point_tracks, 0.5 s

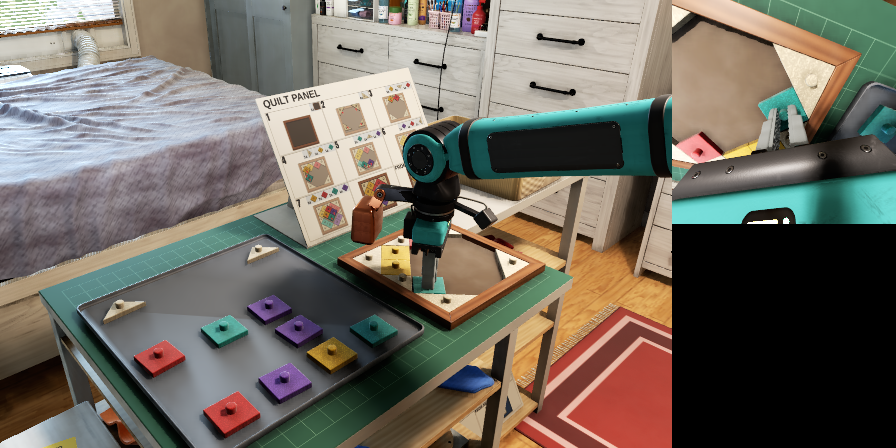R 157 91 976, 1 89 45, -31 43 -85, 13. Camera 1411, -1 -89 -45
0: (432.7, 213.1, 0.922)
1: (430.0, 272.5, 0.990)
2: (426.6, 282.4, 0.962)

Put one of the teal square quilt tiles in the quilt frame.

0: (432.9, 212.7, 0.921)
1: (430.8, 269.7, 0.996)
2: (425.7, 284.8, 0.954)
